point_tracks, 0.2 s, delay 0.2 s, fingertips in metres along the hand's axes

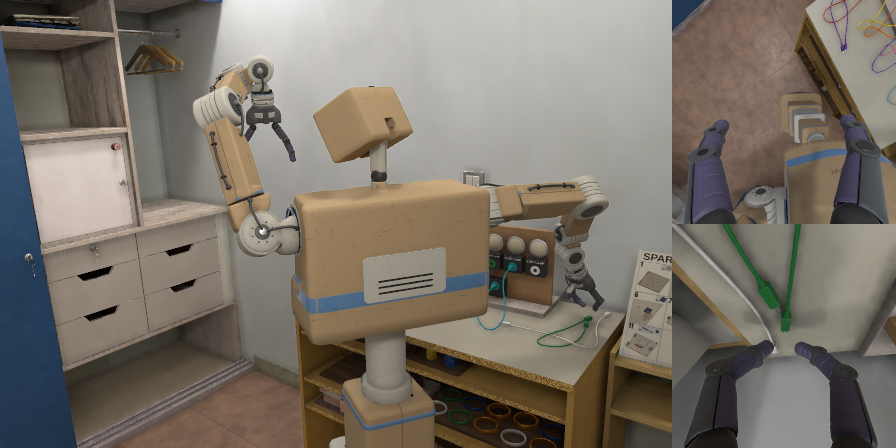R 812 262 1692, 47 75 47, -55 -17 82, 24, tips 0 -20 146, 0 20 146. L -190 -176 1430, 1 93 37, 95 -12 28, 126, tips 0 75 146, 0 -74 147. Base. Camera 741, -5 -97 -23
0: (578.3, 278.4, 1.636)
1: (594.2, 306.4, 1.674)
2: (581.3, 302.4, 1.710)
3 thumb: (0.000, -0.020, 0.146)
4 index: (0.000, 0.020, 0.146)
10: (262.5, 113.8, 1.385)
11: (291.2, 156.0, 1.450)
12: (238.0, 160.5, 1.409)
13 thumb: (0.000, 0.075, 0.146)
14 index: (0.000, -0.074, 0.147)
base: (0.000, 0.000, 0.000)

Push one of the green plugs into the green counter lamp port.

0: (578.3, 278.6, 1.639)
1: (594.4, 306.7, 1.676)
2: (581.6, 302.6, 1.713)
10: (262.4, 113.8, 1.384)
11: (291.2, 156.0, 1.450)
12: (237.9, 160.5, 1.409)
